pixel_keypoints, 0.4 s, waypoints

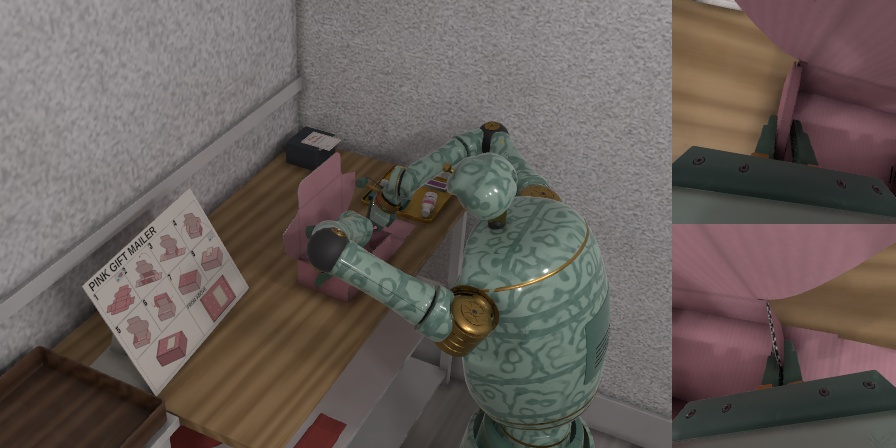R 63 30 2498, -54 65 53, 14 -55 82, 2. L -35 138 2315, -36 60 72, 51 -51 69, 20. Base. Camera 2276, 1 -82 -57

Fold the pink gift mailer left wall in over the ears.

R547476502521521503521517501 L500556509485594506479603509 B500500501
